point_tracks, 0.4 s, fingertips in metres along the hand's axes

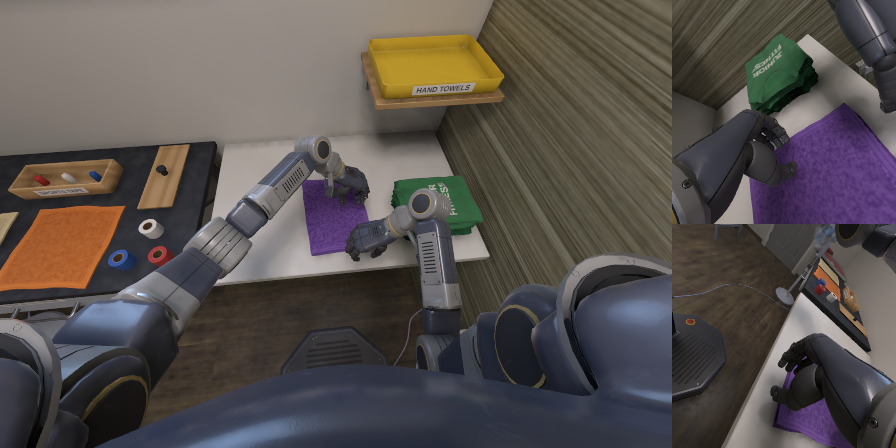R 82 88 671, -2 50 87, -99 9 -7, 30, tips 15 24 124, 21 69 126, 4 69 125, -13 70 122, -28 72 109. L 49 -73 761, -5 51 86, -98 13 -13, 30, tips 15 -24 124, 21 -70 125, 4 -69 125, -13 -70 121, -27 -72 110. Base. Head -6 60. Camera 1511, 0 -50 -87
0: (370.8, 235.2, 0.567)
1: (373.3, 253.9, 0.673)
2: (355.5, 255.6, 0.670)
3 thumb: (0.015, 0.024, 0.124)
4 index: (0.021, 0.069, 0.126)
5 middle: (0.004, 0.069, 0.125)
6 ring: (-0.013, 0.070, 0.122)
7 little: (-0.028, 0.072, 0.109)
10: (355.2, 173.9, 0.658)
11: (342.7, 200.7, 0.758)
12: (358.3, 198.9, 0.764)
13 thumb: (0.015, -0.024, 0.124)
14 index: (0.021, -0.070, 0.125)
15 middle: (0.004, -0.069, 0.125)
16 ring: (-0.013, -0.070, 0.121)
17 little: (-0.027, -0.072, 0.110)
base: (0.000, 0.000, 0.000)
head: (-0.106, 1.048)

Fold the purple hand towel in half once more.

0: (370.6, 229.3, 0.571)
1: (373.6, 249.2, 0.676)
2: (355.7, 250.2, 0.674)
3 thumb: (0.015, 0.023, 0.124)
6 ring: (-0.012, 0.071, 0.122)
10: (343.8, 167.9, 0.659)
11: (333.6, 197.2, 0.756)
12: (348.7, 193.5, 0.766)
16 ring: (-0.012, -0.070, 0.121)
